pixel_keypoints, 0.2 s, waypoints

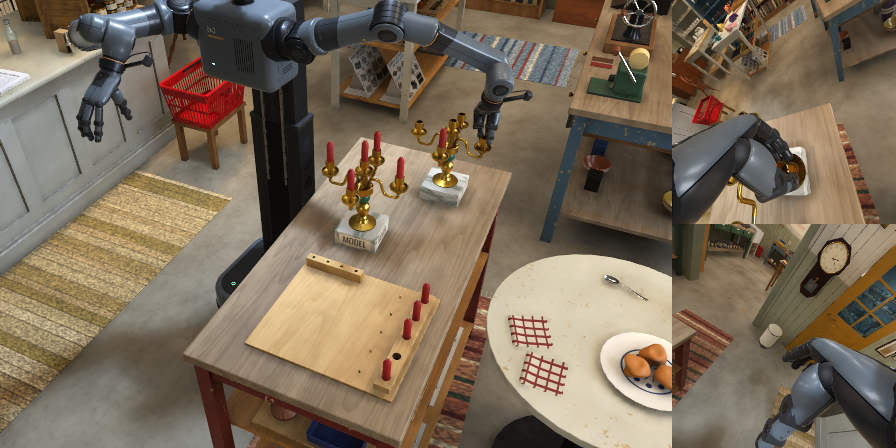R -575 -252 1546, 0 77 63, -49 55 -68, 96, tips 17 -13 122, 29 106 123, 6 107 125, -18 107 121. L 461 -262 1847, -2 91 41, 5 41 -91, 19, tips 19 -27 123, 25 -61 124, 6 -64 124, -14 -43 56. Base. Camera 1205, 0 -78 -63

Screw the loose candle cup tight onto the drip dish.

R265288500t500500500 L657314500647373505649370497t498493498i500501500m500504499r500501500 B500500500
